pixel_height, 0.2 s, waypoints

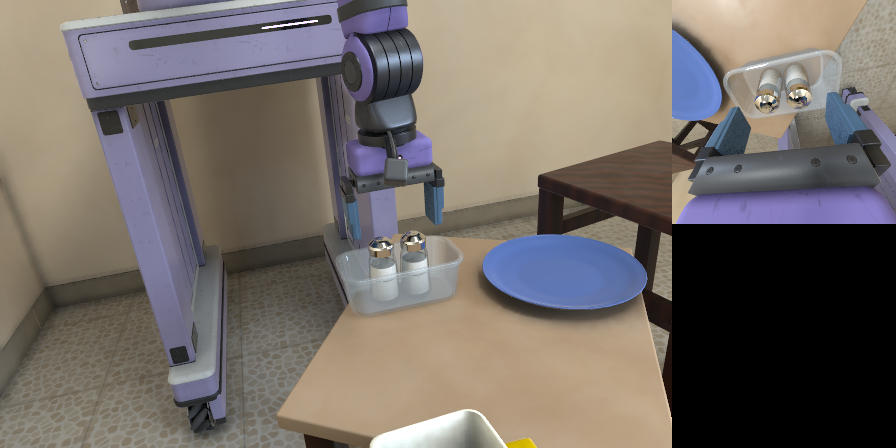R 44 261 599, 0 100 0, -99 0 -17, 94. Camera 377, -5 40 92, 99 12 0

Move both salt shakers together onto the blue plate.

R396242081
